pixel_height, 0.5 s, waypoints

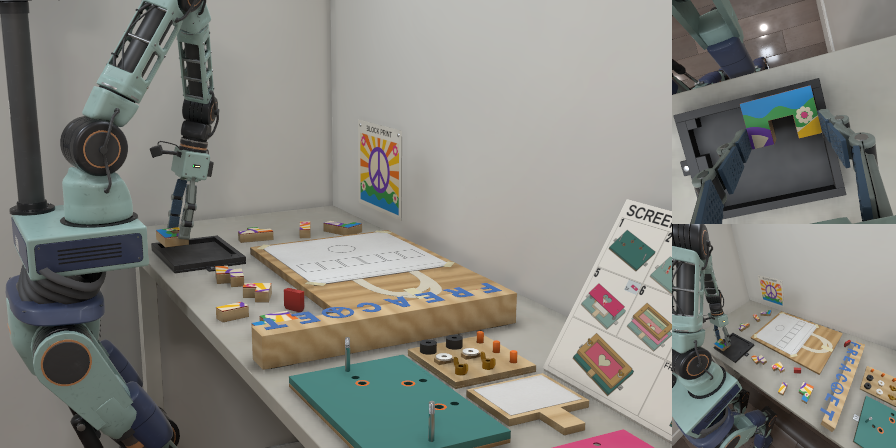R -372 521 2081, -21 97 -10, -43 0 90, 82. Base. Camera 586, 0 24 97, 100 1 0

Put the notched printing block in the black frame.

R179227061500500500492 B500500500
